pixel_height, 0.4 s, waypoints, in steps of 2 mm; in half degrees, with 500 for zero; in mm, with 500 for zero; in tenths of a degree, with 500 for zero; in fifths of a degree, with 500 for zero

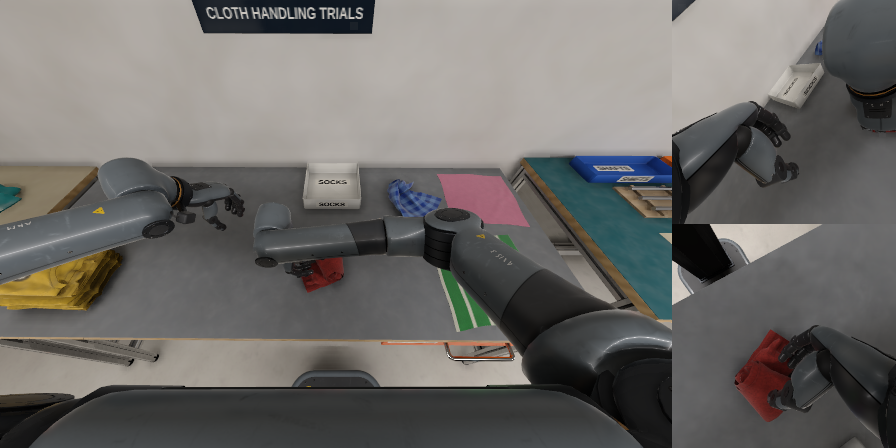R -64 591 315, 69 67 26, -63 74 -23, 46, tips 17 15 124, 26 78 125, 6 78 124, -15 78 121. L -275 447 368, 0 100 1, -45 1 -89, 36, tips 17 -21 123, 26 -73 125, 6 -73 125, -15 -73 121. Base. Head 0 52. Camera 1457, 0 79 62, 100 0 0

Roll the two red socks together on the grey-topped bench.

R315258444485500540499t500500500i500500500m500501500r500500500 L229217505500500500501t500500500i500500500m500500500r500500500 B500500500 E500500
